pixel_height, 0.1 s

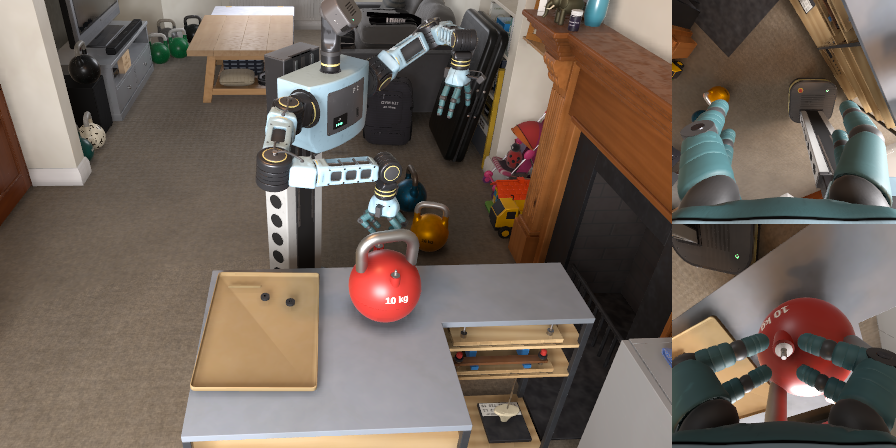R 151 949 1357, 0 100 -1, 91 0 -42, 24, tips 19 -20 109, 19 20 109, -19 20 109, -19 -20 109. L 407 733 1800, 0 100 0, -60 0 -80, 112, tips 19 66 131, 19 -66 131, -19 -66 131, -19 66 131. Base. Camera 1158, 1 56 83, 100 -2 0

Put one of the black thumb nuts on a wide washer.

R382222251500500500500t500500500i500500500m500500500r500500500 L453106426 B500500500
